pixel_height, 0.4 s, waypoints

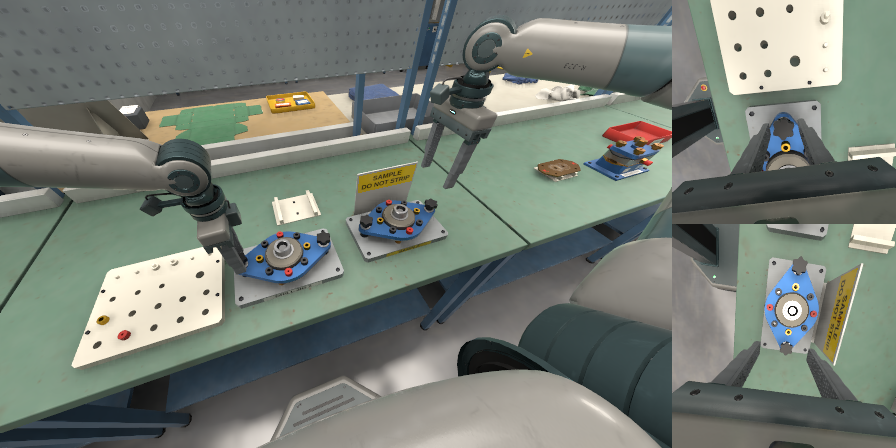R 260 336 482, 0 100 0, -32 0 95, 84. L -238 462 304, 0 100 0, -37 0 93, 51. Base. Camera 530, 0 74 67, 100 0 0

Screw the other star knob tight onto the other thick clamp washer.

R436171193500500500500 L237258068500380500500 B500500500
